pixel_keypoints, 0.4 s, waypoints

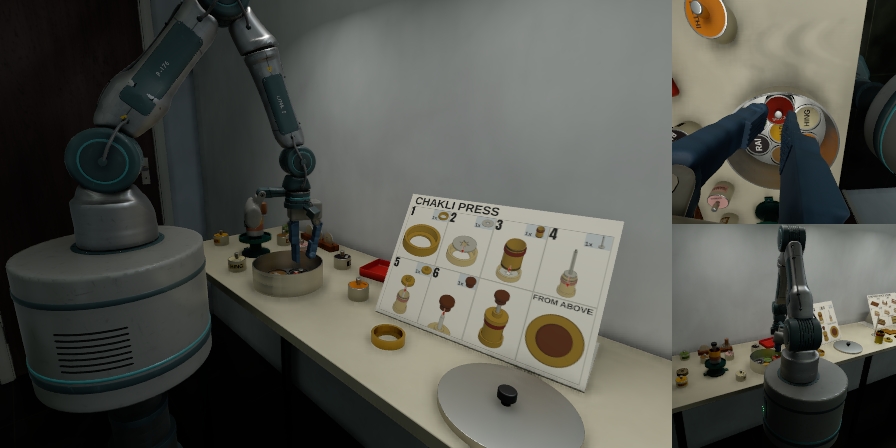R -98 86 960, -1 97 25, -94 8 -34, 21. Base. Camera 420, 1 -97 -25

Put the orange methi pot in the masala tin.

R505482463514550463495551467 B500500500
